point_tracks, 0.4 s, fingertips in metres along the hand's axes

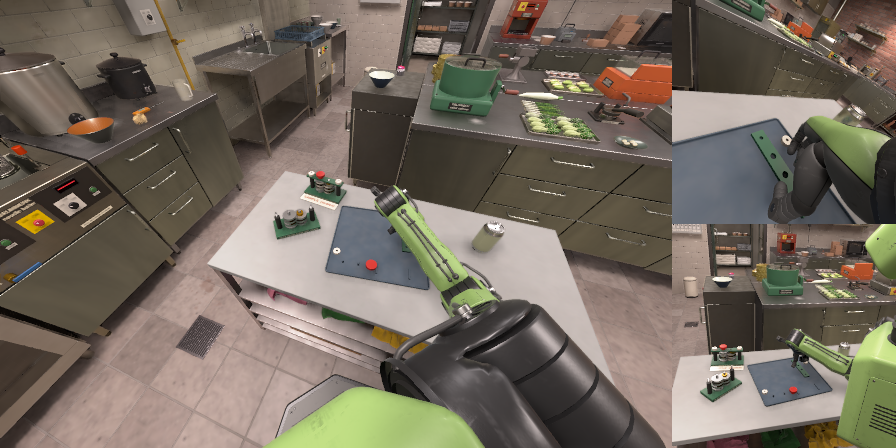R 228 20 774, -4 60 80, 93 -27 24, 27, tips 16 18 107, 16 76 107, 6 44 74, -10 41 66. Head -28 49. Camera 633, 0 -66 -75
0: (411.9, 206.0, 0.678)
1: (395.2, 230.8, 0.768)
2: (406.9, 227.0, 0.779)
3 thumb: (0.016, 0.018, 0.107)
4 index: (0.016, 0.076, 0.107)
5 middle: (0.006, 0.044, 0.074)
6 ring: (-0.010, 0.041, 0.066)
head: (-0.495, 0.847)

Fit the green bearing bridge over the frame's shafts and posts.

0: (416.6, 210.0, 0.687)
1: (399.5, 233.4, 0.779)
2: (411.8, 230.7, 0.787)
3 thumb: (0.016, 0.018, 0.106)
6 ring: (-0.010, 0.040, 0.065)
